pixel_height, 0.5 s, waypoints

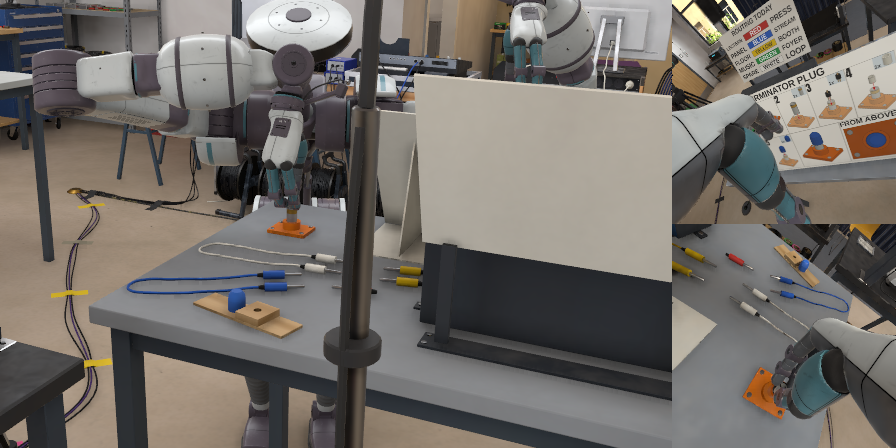R -73 443 1476, 10 96 24, -33 26 -91, 2, tips 21 46 153, 35 68 155, 9 68 154. L 367 227 1548, 0 100 -1, 0 1 100, 119, tips 22 14 152, 30 -130 154, 6 -130 154. Base. Camera 515, 1 32 95, 100 -3 0

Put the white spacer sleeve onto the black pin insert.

R290199068488500505498t501510497i498494498m499496498 L517089288 B500500500
